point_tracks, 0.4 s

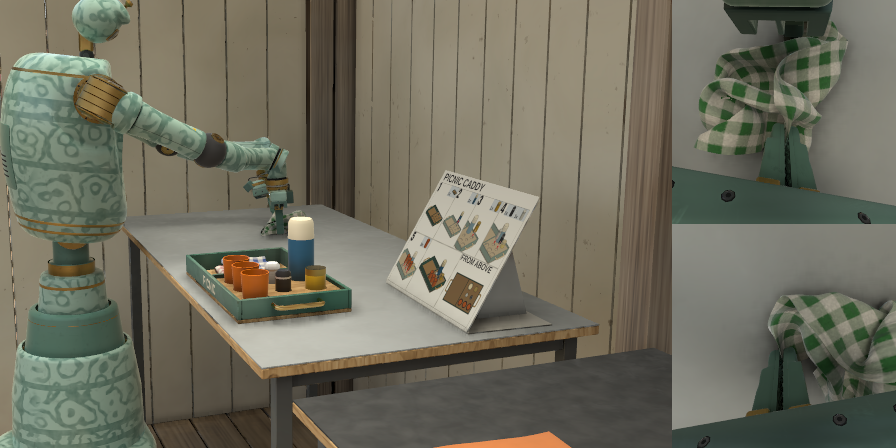R -164 16 2763, 6 98 20, -11 -20 97, 2. L -180 -23 2878, 22 96 -17, -97 24 6, 2. Base. Camera 556, 0 -98 -19
0: (276.2, 188.2, 2.739)
1: (279.4, 229.1, 2.752)
2: (279.0, 227.6, 2.774)
10: (268.1, 178.4, 2.899)
11: (272.7, 216.5, 2.878)
12: (279.7, 214.8, 2.877)
base: (0.000, 0.000, 0.000)

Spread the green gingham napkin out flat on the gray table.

0: (278.3, 170.7, 2.710)
1: (279.2, 212.0, 2.729)
2: (280.5, 210.4, 2.748)
10: (261.8, 162.1, 2.890)
11: (268.8, 200.0, 2.873)
12: (275.1, 198.3, 2.874)
